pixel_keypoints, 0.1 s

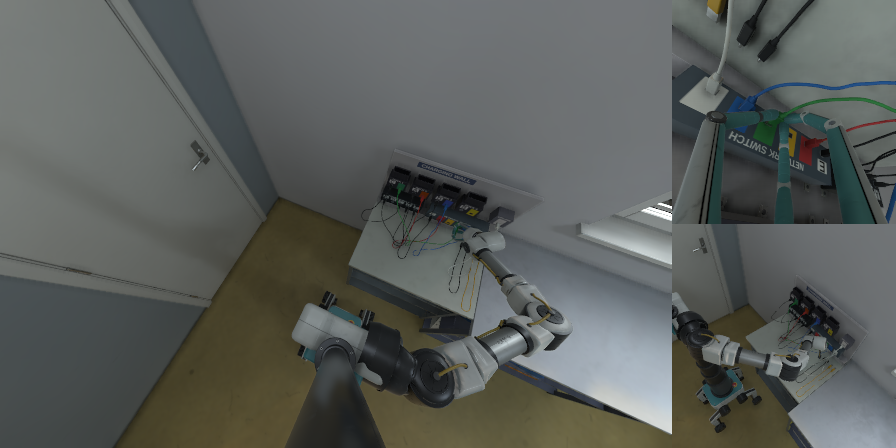R 643 38 1204, 3 -12 99, -98 -20 1, 4, tips 0 -15 196, 1 4 199, -5 3 201. Base. Camera 1943, -1 -42 -91

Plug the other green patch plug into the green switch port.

R630514500628511499607505502t500544478i447465455m558466451 B500500500
